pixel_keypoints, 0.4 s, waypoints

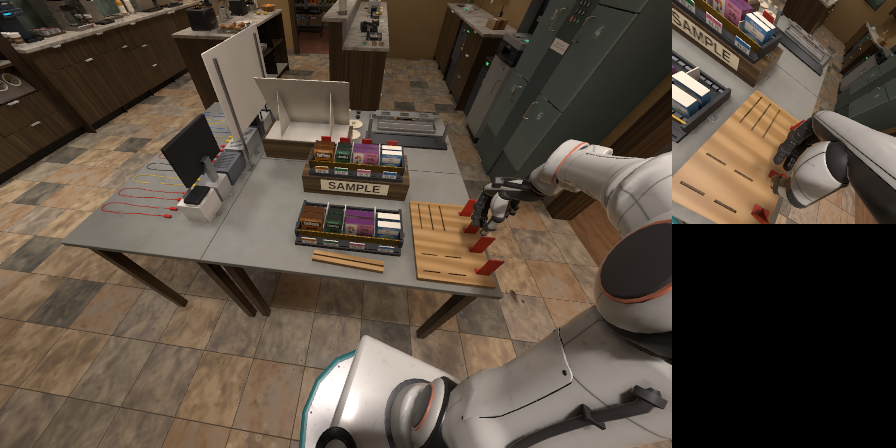R 462 7 705, -2 79 61, 15 -60 79, 17, tips 21 47 176, 33 86 178, 9 86 178, -14 57 94, -30 56 85. Base. Camera 712, 0 -63 -77

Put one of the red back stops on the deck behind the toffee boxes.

R662452499647507499642497499t500500500i501500500m500499500r500501500l500500500 B504421500
